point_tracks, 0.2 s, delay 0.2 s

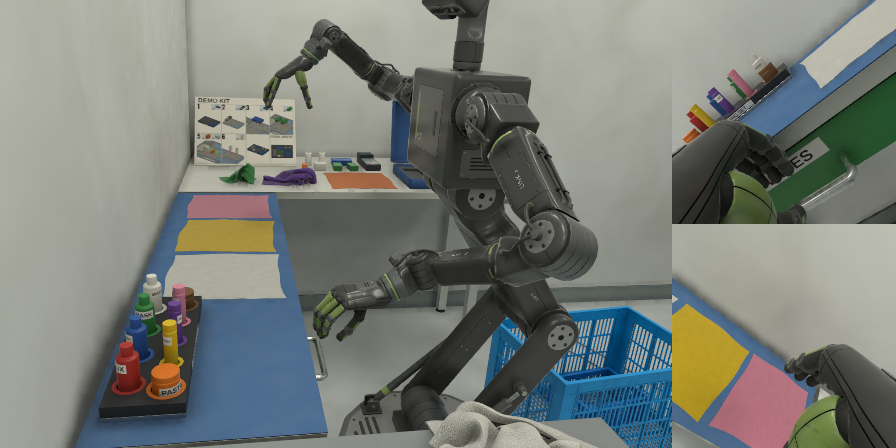R -134 -340 1561, -5 95 32, -98 1 -17, 96, tips 15 -12 123, 21 106 124, 4 106 125, -13 107 122, -28 104 102. L -9 214 1097, -45 87 21, 88 39 29, 29, tips 15 -25 124, 21 -69 125, 4 -70 125, -12 -70 122, -28 -73 109. Base. Camera 1321, 5 -95 -32
0: (288.7, 59.5, 1.523)
1: (308.1, 103.9, 1.571)
2: (267.4, 102.8, 1.551)
3: (0.015, -0.012, 0.123)
4: (0.021, 0.106, 0.124)
5: (0.004, 0.106, 0.125)
6: (-0.013, 0.107, 0.122)
7: (-0.028, 0.104, 0.102)
10: (358.1, 279.2, 1.071)
11: (341.3, 334.1, 1.104)
12: (319.5, 325.9, 1.089)
13: (0.015, -0.025, 0.124)
14: (0.021, -0.069, 0.125)
15: (0.004, -0.070, 0.125)
16: (-0.012, -0.070, 0.122)
17: (-0.028, -0.073, 0.109)
base: (0.000, 0.000, 0.000)

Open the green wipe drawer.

0: (288.7, 59.4, 1.523)
1: (308.2, 103.9, 1.571)
2: (267.5, 102.8, 1.551)
10: (355.7, 285.2, 1.075)
11: (339.4, 339.7, 1.108)
12: (316.9, 331.4, 1.093)
13: (0.015, -0.023, 0.124)
14: (0.021, -0.070, 0.125)
17: (-0.027, -0.072, 0.109)
